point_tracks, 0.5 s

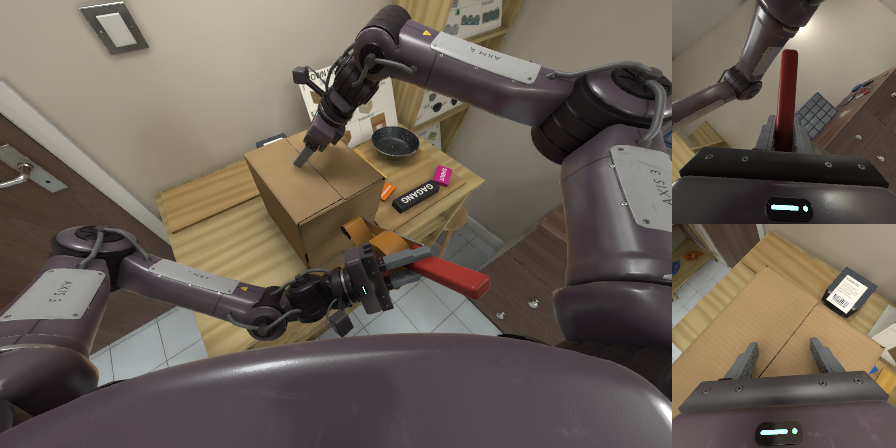R -79 -181 555, -56 36 75, 20 -82 54, 74. L 145 60 364, 93 -34 -17, 38 86 35, 22. Base. Head -6 56. Camera 1424, 0 -56 -83
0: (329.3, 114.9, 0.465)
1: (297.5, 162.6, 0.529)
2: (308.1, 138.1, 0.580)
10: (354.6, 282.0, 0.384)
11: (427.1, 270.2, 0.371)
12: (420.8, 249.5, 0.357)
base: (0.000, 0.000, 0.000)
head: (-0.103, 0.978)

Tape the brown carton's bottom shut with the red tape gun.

0: (329.3, 118.0, 0.471)
1: (298.4, 165.2, 0.535)
2: (308.8, 140.7, 0.587)
10: (346.9, 267.4, 0.387)
11: (416.6, 249.4, 0.371)
12: (413.5, 239.4, 0.364)
head: (-0.105, 0.977)
